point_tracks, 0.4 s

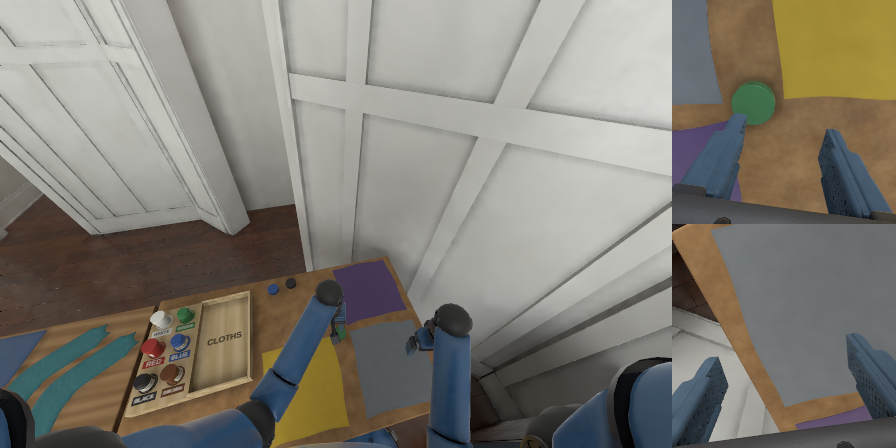R 275 385 685, 0 71 71, -100 2 -3, 94. L -17 348 768, 0 71 70, -100 -1 1, 58. Base. Camera 875, 0 -71 -71
0: (437.6, 334.7, 0.601)
1: (443.2, 348.0, 0.687)
2: (406.4, 349.4, 0.684)
10: (329.3, 309.0, 0.684)
11: (318.5, 324.4, 0.768)
12: (341.4, 324.6, 0.768)
base: (0.000, 0.000, 0.000)

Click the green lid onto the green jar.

0: (436.9, 334.6, 0.600)
1: (442.8, 347.9, 0.686)
2: (405.9, 349.4, 0.684)
10: (328.8, 309.0, 0.684)
11: (318.1, 324.4, 0.768)
12: (341.0, 324.6, 0.768)
base: (0.000, -0.014, -0.056)
